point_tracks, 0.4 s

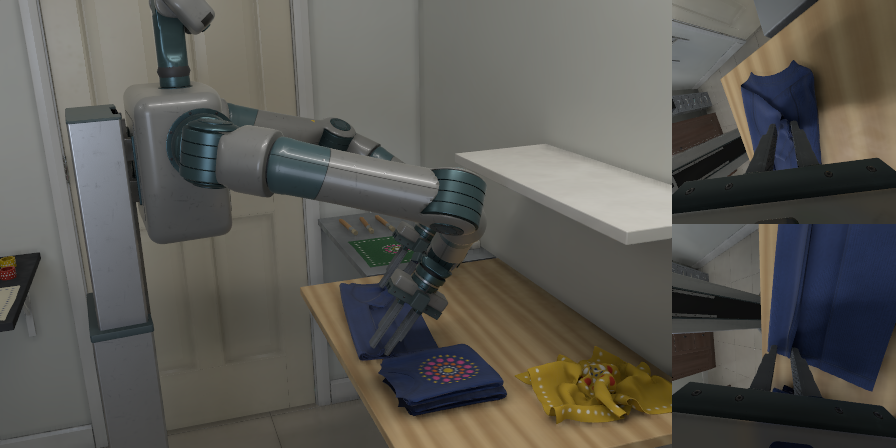R 100 268 1575, -53 82 22, 84 49 22, 26. L 140 164 1882, -53 82 21, 85 48 23, 26. Base. Camera 764, -5 -95 -30
0: (410.5, 300.8, 1.549)
1: (371.9, 339.3, 1.570)
2: (388.9, 348.5, 1.580)
10: (413.1, 247.9, 1.856)
11: (395.3, 288.9, 1.887)
12: (380.8, 280.8, 1.876)
base: (0.000, 0.000, 0.000)

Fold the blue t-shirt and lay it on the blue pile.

0: (421.0, 290.9, 1.544)
1: (383.9, 331.4, 1.567)
2: (404.0, 340.6, 1.578)
10: (422.1, 239.6, 1.850)
11: (408.1, 282.2, 1.883)
12: (391.0, 274.1, 1.872)
